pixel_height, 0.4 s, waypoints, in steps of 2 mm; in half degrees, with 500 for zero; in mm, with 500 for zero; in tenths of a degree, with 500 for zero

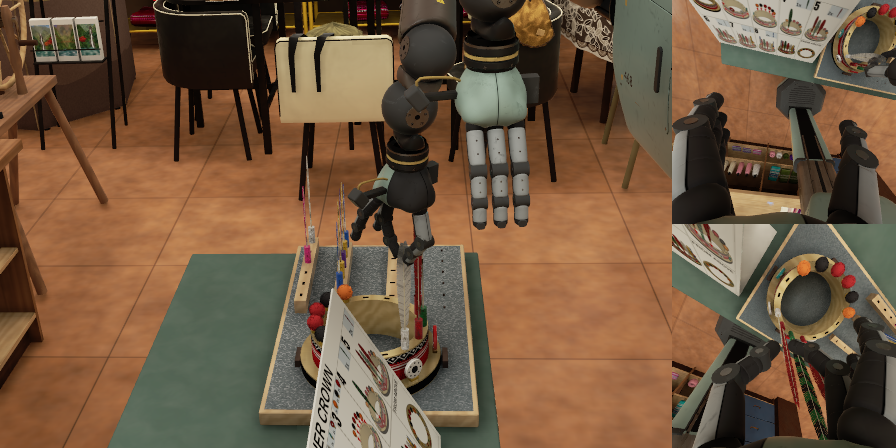R 66 678 1244, -5 100 7, -62 -9 78, 8, tips 0 -13 144, 23 82 143, 0 12 146, -23 83 143. L 155 469 1011, 0 100 0, -5 0 100, 126, tips 0 76 145, 23 -74 147, 0 -74 147, -23 -74 147. Base. Camera 1727, -2 45 89, 100 5 0

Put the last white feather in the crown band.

R402241532500500500514t500492500i500519488m500508500r500518488 L487185629500500500500 B500500500
